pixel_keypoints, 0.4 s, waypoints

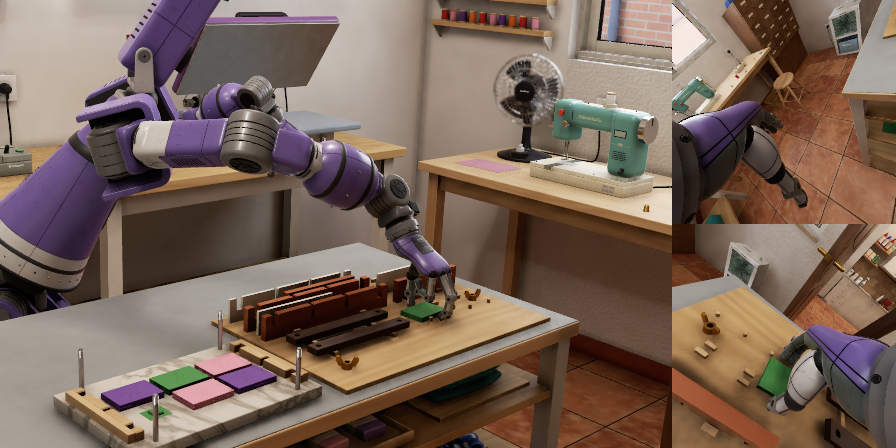R 173 155 1816, -4 96 27, 73 21 -65, 63, tips 15 8 124, 24 86 126, 7 86 125, -10 40 66. L -102 -126 2409, -5 96 27, -99 -2 -11, 96, tips 15 12 123, 21 -106 124, 4 -106 125, -13 -107 122. Base. Camera 654, 4 -96 -27

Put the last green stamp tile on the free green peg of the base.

R595532500576615498605629503t500508500i500493500m500491500r500500500 L460353500 B500500500
